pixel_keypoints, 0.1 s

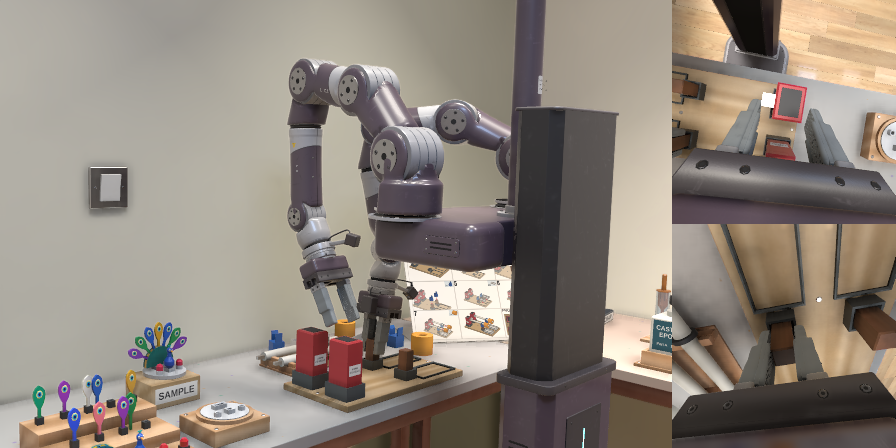R 84 278 1712, -14 99 -2, 70 8 -71, 26. L 11 187 1523, 32 91 -26, -71 6 -70, 53. Base. Camera 509, 2 -99 -10

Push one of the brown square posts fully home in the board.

R543604498530679498542684502 L486555500 B500500500
